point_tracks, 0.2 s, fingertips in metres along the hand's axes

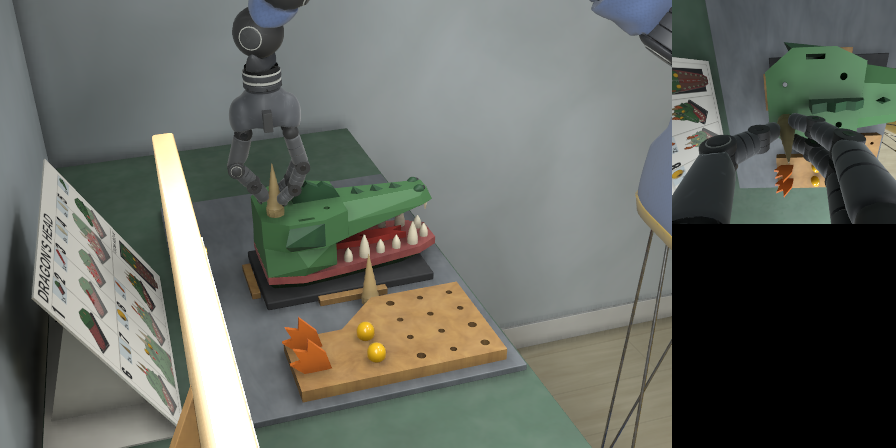R -106 -55 1338, 4 87 49, 98 -12 14, 9, tips 0 -16 176, 15 15 178, -15 17 178. Base. Camera 809, -3 -87 -49
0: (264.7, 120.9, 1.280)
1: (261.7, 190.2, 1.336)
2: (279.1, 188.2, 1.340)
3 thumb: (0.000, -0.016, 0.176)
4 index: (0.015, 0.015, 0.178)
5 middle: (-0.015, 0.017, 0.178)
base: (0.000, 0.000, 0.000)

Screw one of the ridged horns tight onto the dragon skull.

0: (264.2, 120.2, 1.281)
1: (264.1, 187.9, 1.342)
2: (275.6, 189.0, 1.337)
3 thumb: (0.000, 0.004, 0.166)
4 index: (0.015, -0.002, 0.170)
5 middle: (-0.015, -0.003, 0.170)
